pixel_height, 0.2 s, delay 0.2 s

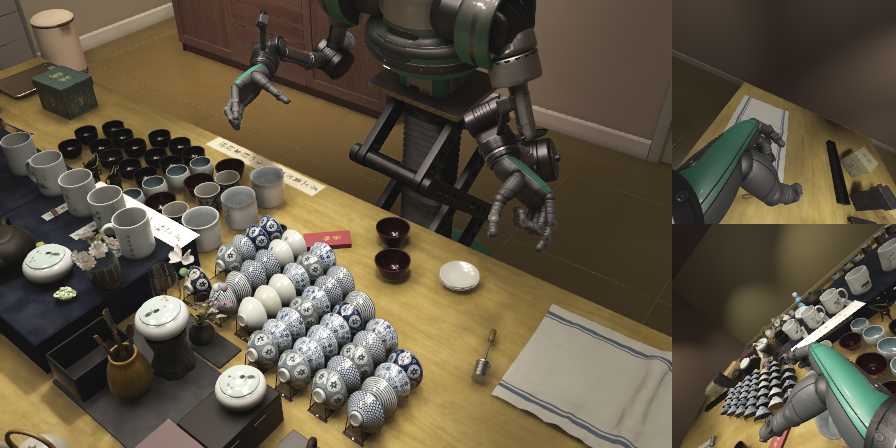R -184 676 1272, 45 24 -86, -90 11 -43, 96, tips 15 -12 123, 21 106 124, 4 106 125, -13 107 122, -28 104 102. L 267 664 801, -36 52 -78, -93 -20 30, 40, tips 15 -9 124, 15 -84 125, 6 -44 74, -10 -40 66, -21 -39 60. Camera 920, -2 62 79, 100 3 0

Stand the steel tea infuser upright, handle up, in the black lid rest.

R253103247 L498302142527511473499t500499500i500499500m501500500r500500499l501500500
